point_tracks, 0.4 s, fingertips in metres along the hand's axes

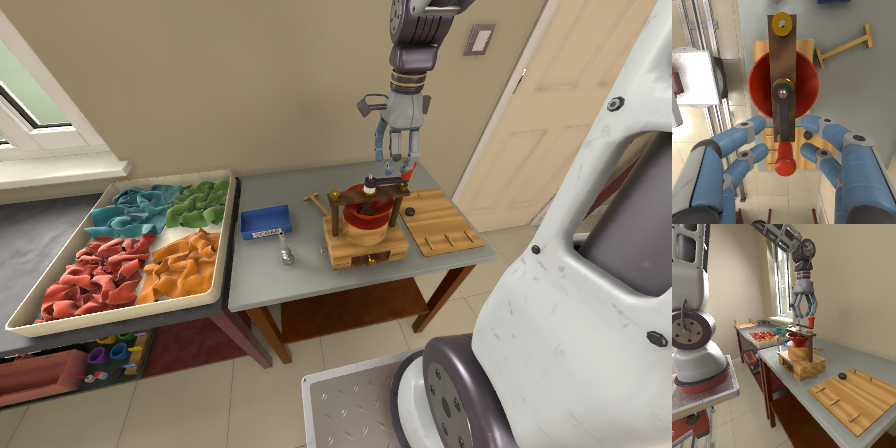R 128 -143 526, 0 69 73, -21 -71 67, 38, tips 18 -27 146, 18 27 146, -18 27 146, -18 -27 147. Camera 583, 0 -68 -73
0: (401.6, 105.2, 0.439)
1: (395.6, 167.5, 0.507)
2: (386.1, 154.2, 0.545)
3 thumb: (0.018, -0.027, 0.146)
4 index: (0.018, 0.027, 0.146)
5 middle: (-0.018, 0.027, 0.146)
6 ring: (-0.018, -0.027, 0.147)

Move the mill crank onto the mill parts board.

0: (400.4, 109.8, 0.444)
1: (394.5, 170.8, 0.512)
2: (385.2, 157.4, 0.551)
3 thumb: (0.018, -0.028, 0.146)
6 ring: (-0.018, -0.027, 0.146)
